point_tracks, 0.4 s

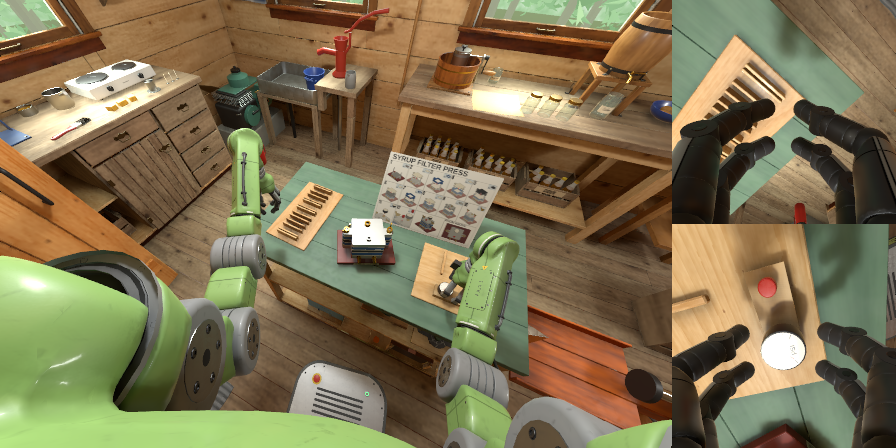R 393 214 770, 0 59 80, -62 63 -47, 55, tips 18 -36 147, 18 35 146, -18 36 147, -18 -35 147. L -241 -60 812, 0 60 80, -97 18 -14, 14, tips 18 15 146, 18 -15 146, -18 -15 147, -18 15 147. Base. Camera 836, 0 -60 -80
0: (469.3, 271.8, 0.673)
1: (456.4, 278.6, 0.788)
2: (448.0, 295.7, 0.752)
3: (0.018, -0.036, 0.147)
4: (0.018, 0.035, 0.146)
5: (-0.018, 0.036, 0.147)
6: (-0.018, -0.035, 0.147)
10: (257.5, 180.9, 0.715)
11: (261.8, 207.0, 0.809)
12: (271.6, 205.3, 0.814)
13: (0.018, 0.015, 0.146)
14: (0.018, -0.015, 0.146)
15: (-0.018, -0.015, 0.147)
16: (-0.018, 0.015, 0.147)
base: (0.000, 0.000, 0.000)

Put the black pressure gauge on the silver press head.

0: (461.8, 271.7, 0.694)
1: (448.7, 278.4, 0.808)
2: (444.4, 295.0, 0.773)
3: (0.018, -0.032, 0.147)
4: (0.018, 0.032, 0.146)
5: (-0.018, 0.032, 0.147)
6: (-0.018, -0.032, 0.146)
10: (257.4, 180.9, 0.715)
11: (261.7, 207.0, 0.809)
12: (271.6, 205.3, 0.814)
13: (0.018, 0.014, 0.146)
14: (0.018, -0.016, 0.147)
16: (-0.018, 0.014, 0.146)
